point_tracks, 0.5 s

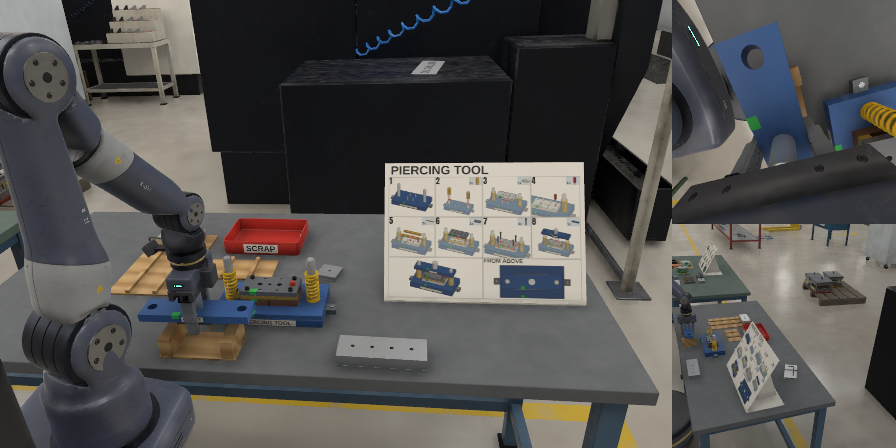R -261 179 999, 5 90 43, 12 -43 90, 54. Base. Camera 650, -4 -90 -43
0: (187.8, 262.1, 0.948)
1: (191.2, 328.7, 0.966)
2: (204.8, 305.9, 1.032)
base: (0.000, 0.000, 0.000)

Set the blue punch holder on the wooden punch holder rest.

0: (191.1, 274.7, 0.958)
1: (195.0, 338.3, 0.983)
2: (206.4, 317.8, 1.040)
